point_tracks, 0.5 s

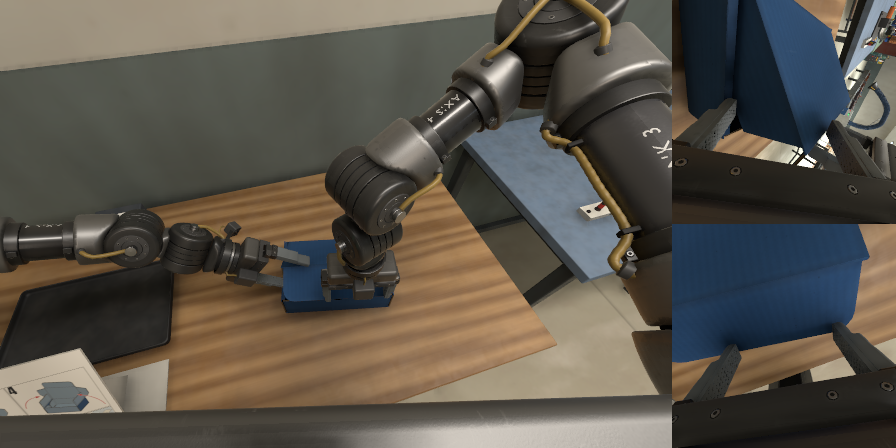R 42 134 557, 0 59 80, 100 -5 4, 103. L -97 104 619, 83 29 48, 56 -52 -65, 102. Base. Head -2 53. Camera 694, 0 -60 -80
0: (360.9, 262.0, 0.460)
1: (324.7, 293.9, 0.555)
2: (388.0, 290.0, 0.559)
10: (234.6, 258.3, 0.562)
11: (303.8, 258.5, 0.580)
12: (277.9, 282.0, 0.659)
base: (0.000, 0.000, 0.000)
head: (-0.028, 0.933)

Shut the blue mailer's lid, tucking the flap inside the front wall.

0: (358.1, 258.8, 0.511)
1: (325.3, 288.5, 0.606)
2: (383.4, 285.4, 0.610)
10: (241.9, 256.4, 0.562)
11: (310.1, 260.6, 0.592)
12: (278.1, 282.9, 0.664)
